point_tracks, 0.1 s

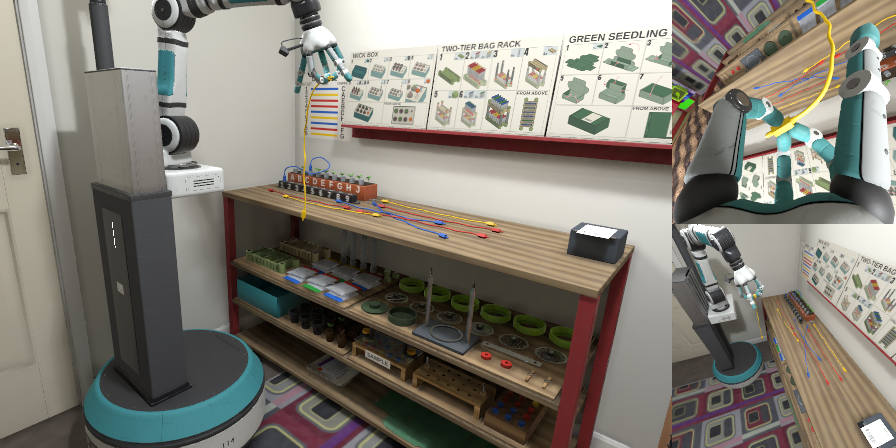R -21 -413 1246, 30 87 40, 58 -50 65, 12, tips 0 -15 132, 100 -33 140, 8 12 132, -8 11 132, -98 -32 141. Base. Camera 1173, 2 -96 -27
0: (314.8, 38.2, 1.198)
1: (324.6, 82.6, 1.235)
2: (331.1, 79.5, 1.256)
3: (0.000, -0.015, 0.132)
4: (0.100, -0.033, 0.140)
5: (0.008, 0.012, 0.132)
6: (-0.008, 0.011, 0.132)
7: (-0.098, -0.032, 0.141)
base: (0.000, 0.000, 0.000)

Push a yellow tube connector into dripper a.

0: (314.1, 31.6, 1.201)
1: (326.7, 75.1, 1.243)
2: (330.9, 72.9, 1.255)
3: (0.000, -0.009, 0.127)
4: (0.099, -0.033, 0.140)
5: (0.007, 0.006, 0.129)
6: (-0.008, 0.006, 0.130)
7: (-0.100, -0.032, 0.140)
